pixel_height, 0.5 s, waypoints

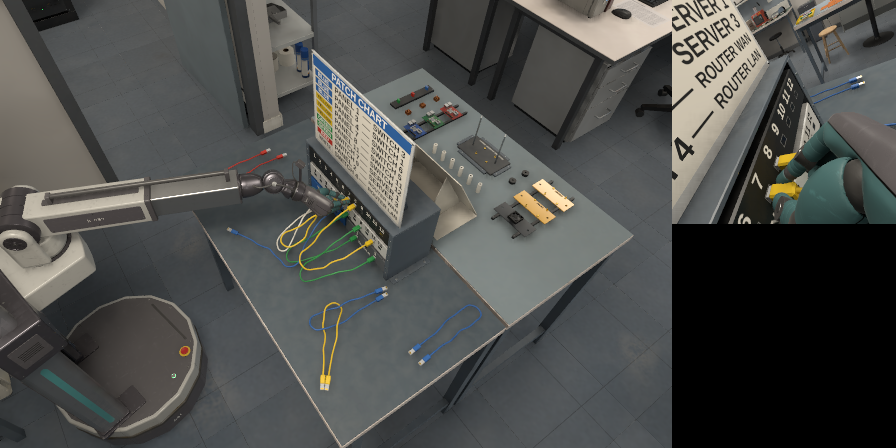R 24 1188 981, 75 42 51, 50 14 -85, 0, tips 11 45 118, 15 66 123, 7 33 70, -8 29 64, -17 31 57. Base. Camera 1400, 0 80 59, 100 0 0

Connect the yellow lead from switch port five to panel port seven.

R343198211491494493500t511533477i511451474m500500499r500500499l501500500 B500500500
